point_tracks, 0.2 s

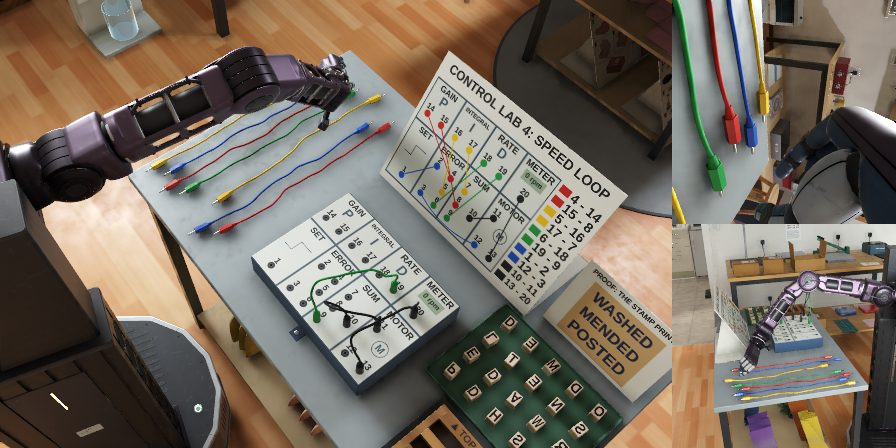R 20 -317 1504, 57 -6 82, -67 -61 42, 13, tips 13 22 104, 13 58 105, 5 36 62, -8 34 55, -18 34 49. Base. Camera 1170, 1 -53 -85
0: (311.1, 73.2, 1.406)
1: (348.9, 83.5, 1.497)
2: (338.9, 75.7, 1.511)
3: (0.013, 0.022, 0.104)
4: (0.013, 0.058, 0.105)
5: (0.005, 0.036, 0.062)
6: (-0.008, 0.034, 0.055)
7: (-0.018, 0.034, 0.049)
base: (0.000, 0.000, 0.000)

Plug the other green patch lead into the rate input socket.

0: (311.5, 79.9, 1.427)
1: (349.0, 87.1, 1.517)
2: (340.8, 80.7, 1.529)
3: (0.013, 0.024, 0.104)
4: (0.013, 0.054, 0.105)
6: (-0.009, 0.034, 0.054)
7: (-0.017, 0.033, 0.050)
